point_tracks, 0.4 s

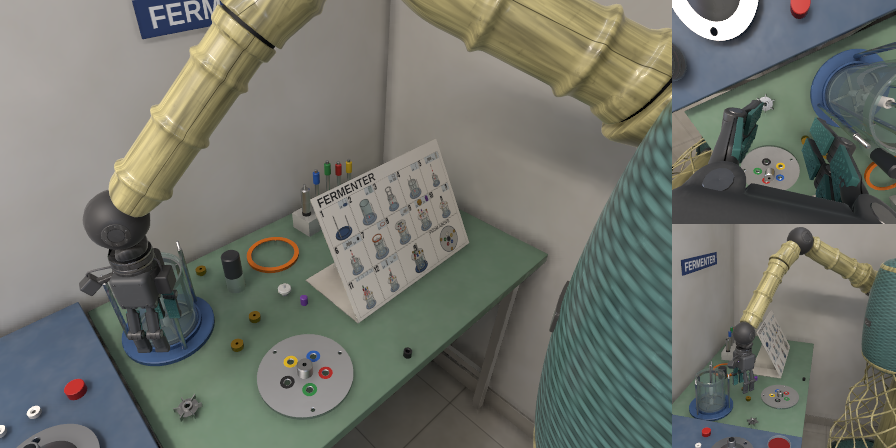R -307 179 777, 2 80 59, -2 -59 80, 63. Base. Camera 784, -2 -80 -59
0: (138.6, 275.2, 0.706)
1: (150.7, 345.5, 0.743)
2: (165.0, 308.0, 0.810)
base: (0.000, 0.000, 0.000)

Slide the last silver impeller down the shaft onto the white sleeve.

0: (158.7, 336.6, 0.741)
1: (172.6, 401.9, 0.777)
2: (178.7, 359.3, 0.848)
